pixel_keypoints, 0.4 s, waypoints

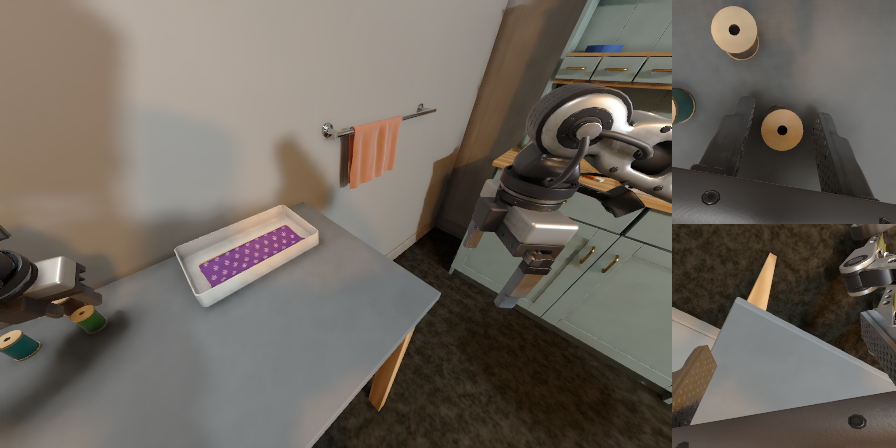R 233 65 346, 0 80 60, -9 59 -80, 108. L -471 146 404, -18 55 82, 88 -28 38, 43. Base. Camera 422, 0 -80 -60

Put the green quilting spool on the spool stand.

R687461500 L194612564275626548232648552
